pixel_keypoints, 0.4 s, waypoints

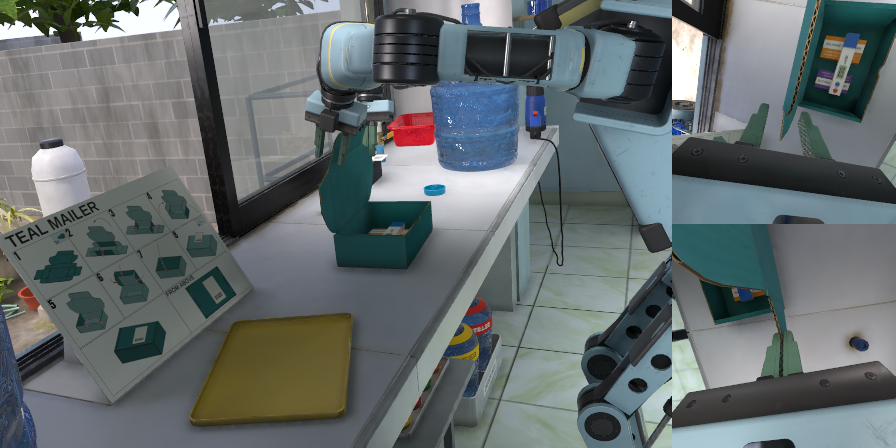R 83 -176 1578, 1 100 8, -93 -2 37, 2. L -11 -142 1318, -11 78 62, 91 33 -24, 40. Base. Camera 524, -11 -94 -31

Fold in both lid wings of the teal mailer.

R531317500535391501529391499 L471355491495436481473437484 B500500500
